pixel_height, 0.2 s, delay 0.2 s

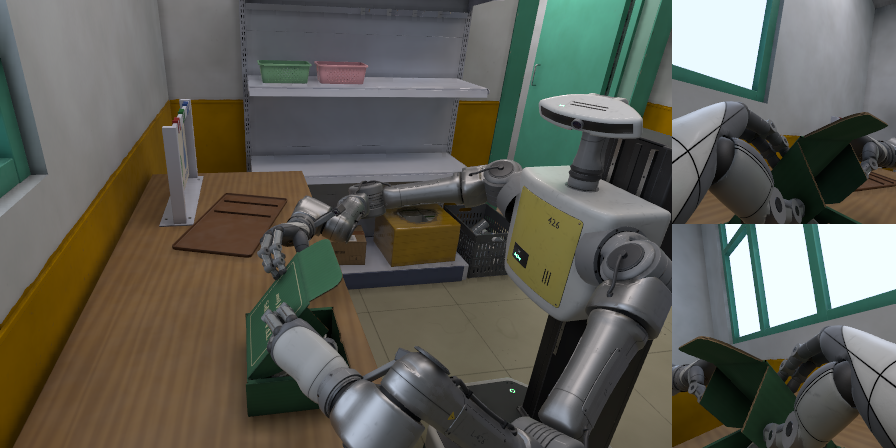R -68 455 738, 18 46 -87, -70 -57 -44, 43, tips 14 21 134, 26 80 135, 7 79 135, -11 44 70. L -38 456 576, -13 45 88, 81 57 -17, 42, tips 14 -21 134, 26 -80 135, 7 -79 135, -11 -44 71. Base. Camera 619, 2 43 90, 100 -4 0

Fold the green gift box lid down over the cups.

R302286133493500532499t500501500i500499500r500500500 L313342134494500533498t500498499i500501500m500499501r500500499 B500500500
